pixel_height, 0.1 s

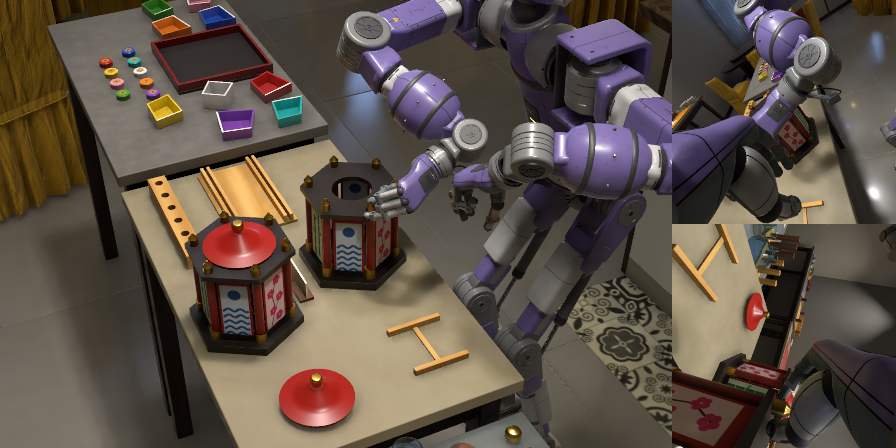R 47 1118 1485, -88 44 14, -18 -3 -98, 17, tips 15 24 124, 15 68 126, 6 44 70, -10 41 63. L 228 1048 1359, 0 100 0, 69 0 -73, 31, tips 15 -24 125, 24 -70 125, 6 -70 126, -10 -41 66. Base. Camera 1270, -1 61 79, 100 2 0

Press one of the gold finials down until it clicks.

R371207153500500500502t499499500i499502500m500500502r500500503 L477217223500500500501t500501500r500500500 B500500500
